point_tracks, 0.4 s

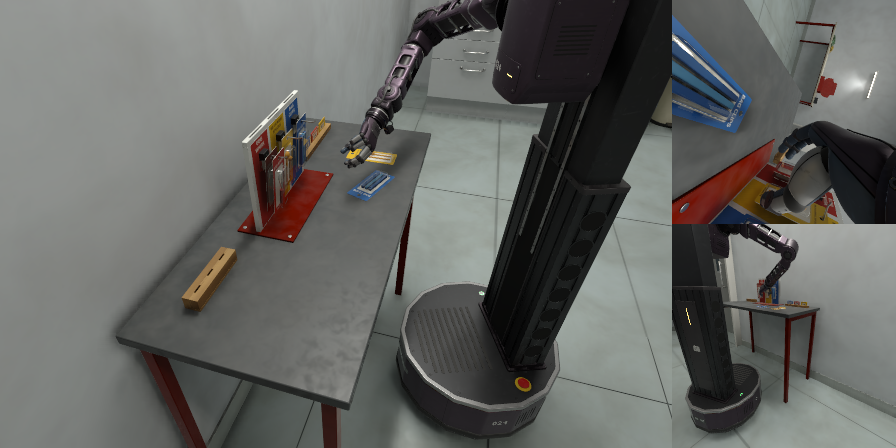R 30 -181 1158, -82 52 23, 20 65 -74, 50, tips 12 8 104, 20 70 105, 5 70 106, -8 33 55, -18 33 50. Base. Camera 1459, -1 -78 -62
0: (384.0, 130.3, 1.130)
1: (343.4, 149.1, 1.184)
2: (349.2, 162.9, 1.132)
3: (0.012, 0.008, 0.104)
4: (0.020, 0.070, 0.105)
5: (0.005, 0.070, 0.106)
6: (-0.008, 0.033, 0.055)
7: (-0.018, 0.033, 0.050)
base: (0.000, 0.000, 0.000)

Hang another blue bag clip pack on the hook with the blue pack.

0: (380.2, 122.8, 1.132)
1: (348.7, 154.3, 1.193)
2: (360.9, 166.7, 1.145)
4: (0.020, 0.071, 0.105)
5: (0.005, 0.071, 0.106)
6: (-0.008, 0.033, 0.056)
7: (-0.017, 0.033, 0.050)
